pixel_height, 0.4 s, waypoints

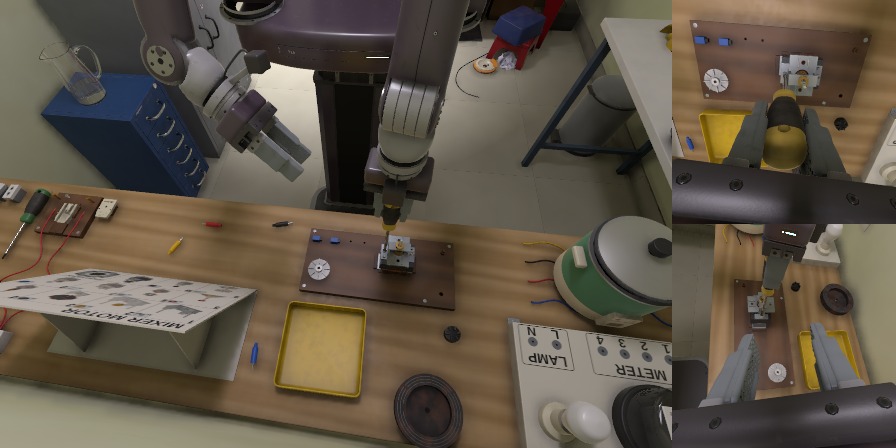R -79 414 355, 70 62 -35, -12 -38 -92, 50. L 78 497 312, 0 100 -2, 97 -1 -25, 33. Base. Camera 738, -3 87 50, 100 4 0

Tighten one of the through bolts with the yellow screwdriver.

R296161324 L391209238500601500467
